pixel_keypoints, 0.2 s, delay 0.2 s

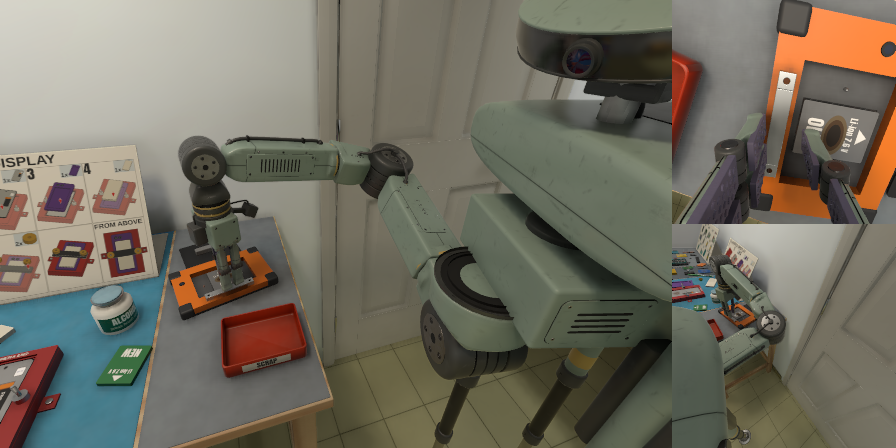R -224 104 662, -1 85 52, -69 -39 62, 28. Base. Camera 495, 1 -85 -52

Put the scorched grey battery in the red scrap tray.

R376491522407568530369559509 B500500500
